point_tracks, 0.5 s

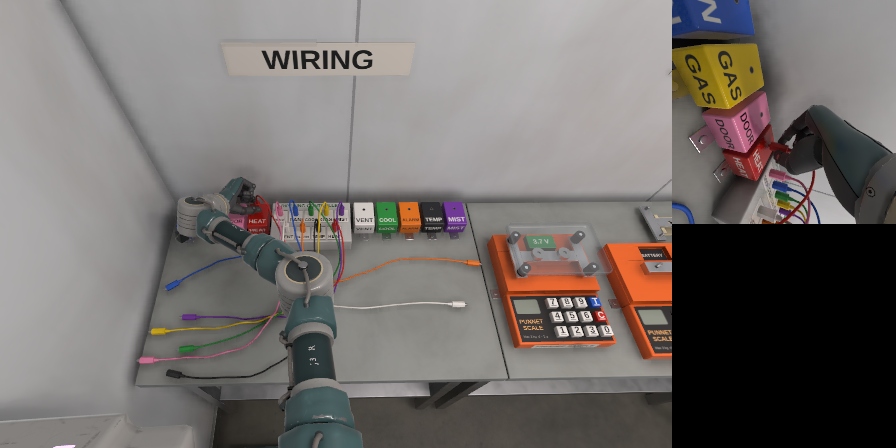R -212 -50 1029, 66 22 72, -27 -82 51, 1, tips 15 35 124, 16 58 125, 6 44 71, -10 40 63, -21 39 57. Base. Camera 910, 1 -54 -84
0: (215.0, 191.3, 0.943)
1: (255.6, 207.3, 1.024)
2: (254.2, 201.0, 1.034)
3: (0.015, 0.035, 0.124)
4: (0.016, 0.058, 0.125)
5: (0.006, 0.044, 0.071)
6: (-0.010, 0.040, 0.063)
7: (-0.021, 0.039, 0.057)
base: (0.000, 0.000, 0.000)

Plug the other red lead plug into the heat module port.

0: (215.4, 191.5, 0.944)
1: (255.9, 207.4, 1.024)
2: (254.6, 201.2, 1.035)
3: (0.019, 0.067, 0.109)
4: (0.022, 0.026, 0.109)
5: (0.006, 0.044, 0.064)
6: (-0.010, 0.041, 0.056)
7: (-0.021, 0.041, 0.052)
